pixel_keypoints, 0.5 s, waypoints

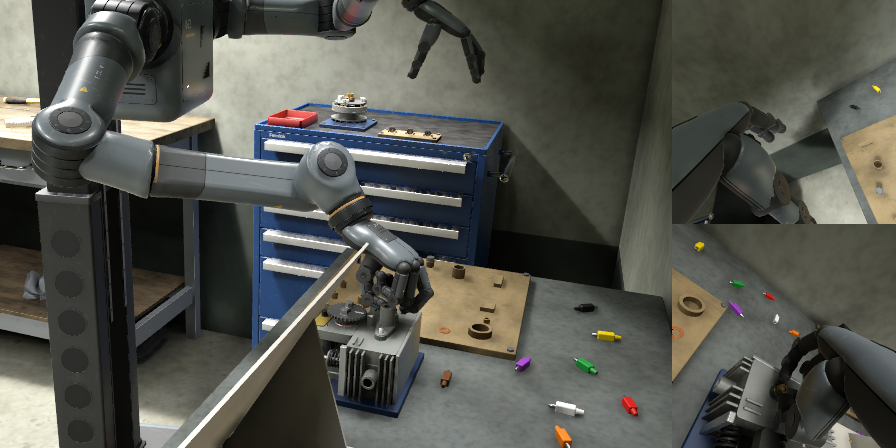R 80 126 1026, -2 98 20, 87 11 -48, 5, tips 14 31 108, 25 61 110, 6 44 65, -13 41 57. L 205 -282 1373, -5 95 32, -99 -7 7, 96, tips 17 13 122, 29 -106 123, 6 -107 125, -18 -107 121. Base. Camera 522, 4 -95 -32

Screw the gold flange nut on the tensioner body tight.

R558512481549631493563631505t503501500i500500500m500500509r500499507 L613176499576272499638278499 B500500500
